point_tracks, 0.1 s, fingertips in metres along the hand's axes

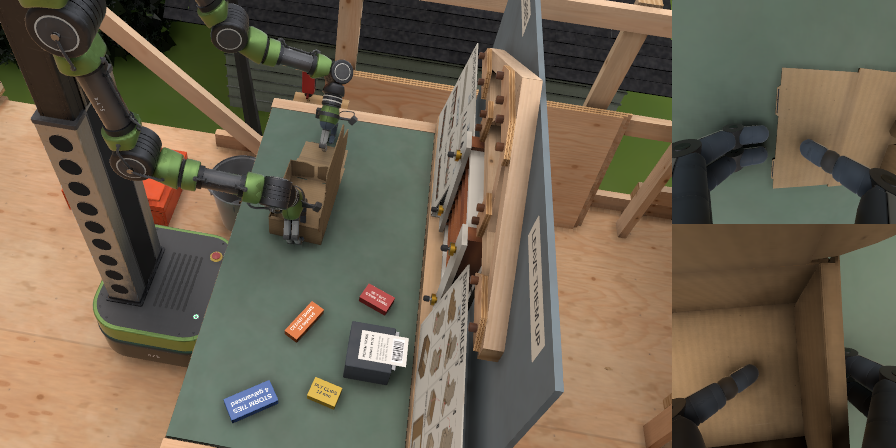R -99 22 1784, 16 68 72, -22 73 -64, 49, tips 0 -33 129, 12 33 131, -12 33 131. L -32 -243 1989, -11 72 68, -22 65 -73, 30, tips 0 24 130, 12 -23 130, -12 -23 130. Base. Camera 1472, 6 -60 -80
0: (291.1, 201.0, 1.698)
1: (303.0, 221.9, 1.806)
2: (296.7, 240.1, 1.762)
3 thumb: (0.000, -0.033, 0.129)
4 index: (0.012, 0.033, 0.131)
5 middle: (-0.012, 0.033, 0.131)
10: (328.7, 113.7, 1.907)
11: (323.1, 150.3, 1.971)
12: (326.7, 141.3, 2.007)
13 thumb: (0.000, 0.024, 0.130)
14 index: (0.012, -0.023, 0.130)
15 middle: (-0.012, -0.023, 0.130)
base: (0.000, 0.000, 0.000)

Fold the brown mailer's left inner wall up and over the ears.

0: (290.8, 203.0, 1.705)
1: (301.7, 226.6, 1.808)
2: (296.7, 240.4, 1.772)
3 thumb: (0.000, -0.032, 0.131)
4 index: (0.012, 0.029, 0.131)
5 middle: (-0.012, 0.030, 0.130)
10: (329.1, 113.9, 1.907)
11: (323.5, 150.5, 1.971)
12: (327.1, 141.6, 2.007)
